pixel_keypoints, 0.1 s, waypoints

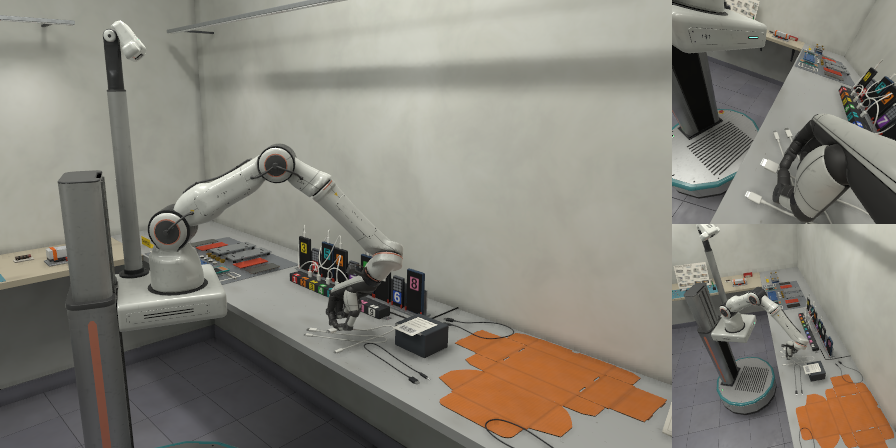R 7 327 1663, -19 98 0, -58 -11 81, 0, tips 24 56 155, 27 74 157, 9 62 92, -14 58 82, -31 58 74. Base. Camera 1538, -1 -97 -24

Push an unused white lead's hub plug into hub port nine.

R525563514521621521518618521t502509496i502491495m500501498r499502498l500501498 B500500500
